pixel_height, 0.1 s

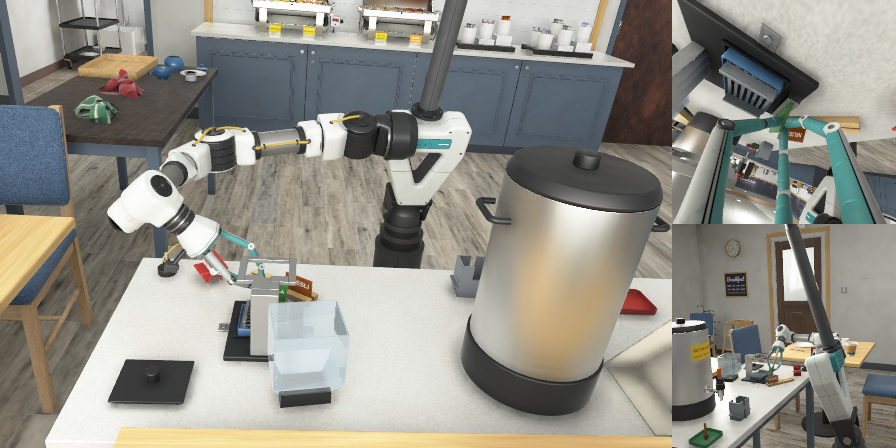R -116 639 968, 70 70 10, -11 -3 99, 0, tips 0 -9 198, 2 2 199, -5 2 199. Base. Camera 700, 3 45 89, 100 -8 0

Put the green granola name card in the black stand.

R256285057500500499521t500517494i479486488m524487488 B500500500
